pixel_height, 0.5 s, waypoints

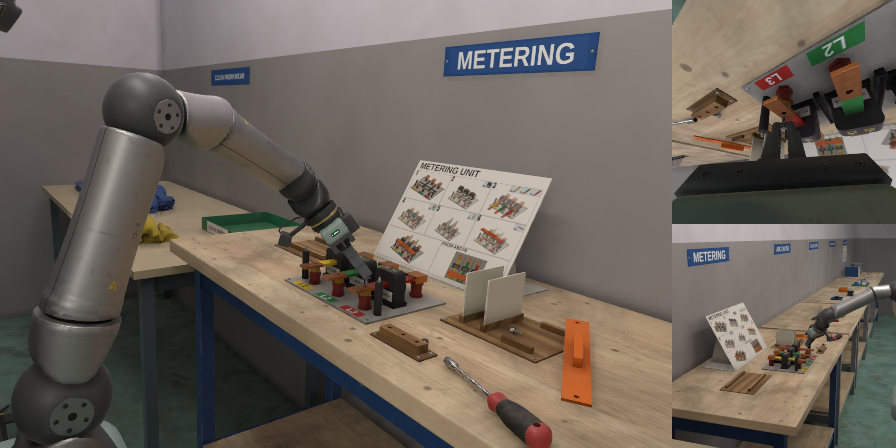R 68 301 994, 62 78 2, -12 6 99, 9. Base. Camera 385, 1 21 98, 100 -4 0

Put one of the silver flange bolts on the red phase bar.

R362276071500500499492
